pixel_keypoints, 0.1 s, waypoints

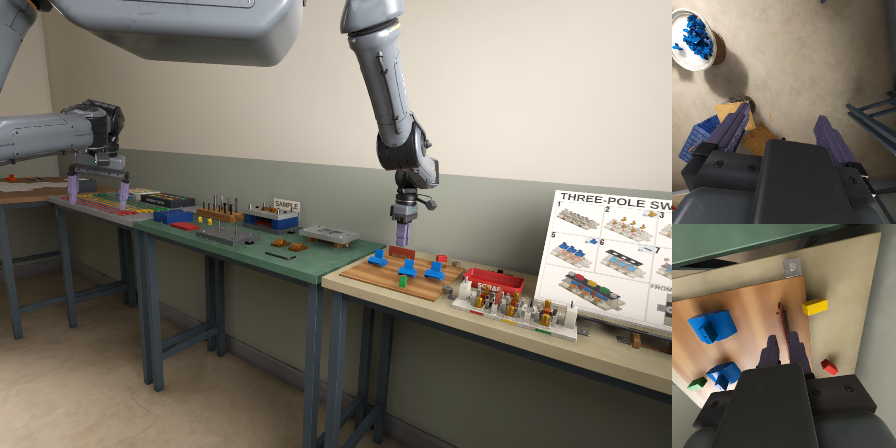R 215 57 1125, -5 98 21, 55 -14 82, 18. L -598 -57 879, -26 92 29, 89 11 44, 94. Base. Camera 334, 5 -98 -21

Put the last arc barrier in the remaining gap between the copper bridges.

R568480504562536504566533504 L266396500 B500500500
